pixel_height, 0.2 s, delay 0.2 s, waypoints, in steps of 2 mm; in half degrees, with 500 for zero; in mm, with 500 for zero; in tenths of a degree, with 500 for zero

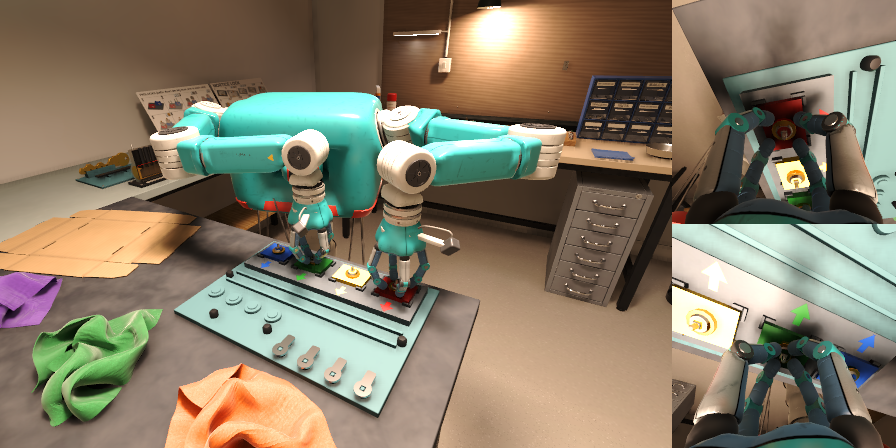R -56 373 590, 0 100 0, -62 0 79, 15, tips 0 -13 121, 15 0 122, 0 15 122, -15 0 122. L 100 375 498, -1 100 -1, 6 -1 -100, 34, tips 0 23 123, 23 0 123, 0 -24 124, -24 0 123. Base. Camera 1221, -1 46 89, 100 3 0

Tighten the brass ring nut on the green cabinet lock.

R313257421500499500485t500517489i472500480m500473481r528500480 L396281423500500500499t500500500i501500499m500500499r500500500 B500500500
